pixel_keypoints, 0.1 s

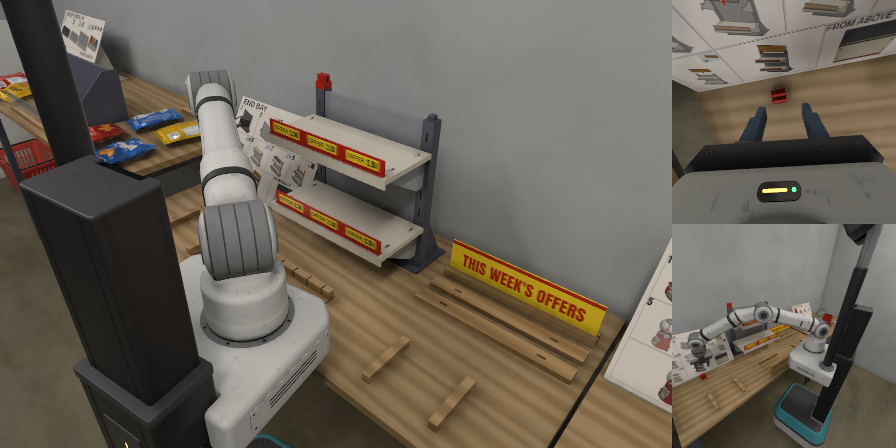R -320 -157 1542, 15 74 66, 66 42 -62, 50. Base. Camera 810, 0 -84 -54

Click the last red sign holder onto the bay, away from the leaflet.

R384391515390431514403442516 B500500500
